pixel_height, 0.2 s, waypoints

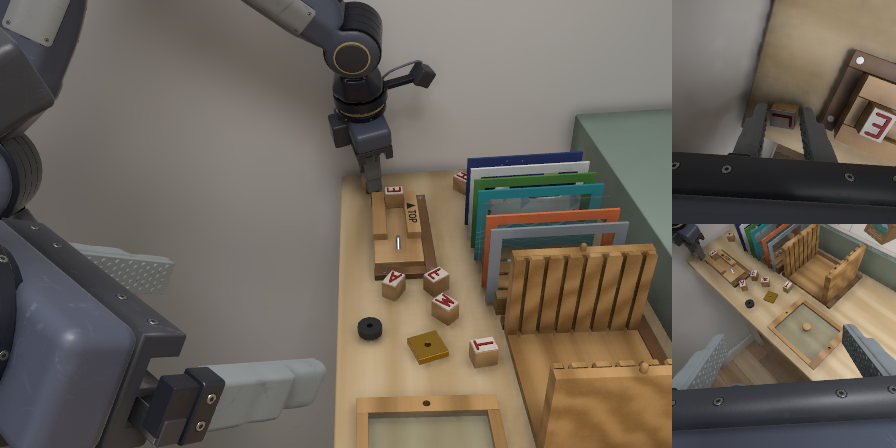R -79 219 234, 51 62 59, 74 4 -67, 110. L 13 461 786, 5 97 24, 21 22 -95, 31. Camera 488, -4 57 82, 100 8 0

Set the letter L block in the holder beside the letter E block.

R214322269 L370174026500500500469
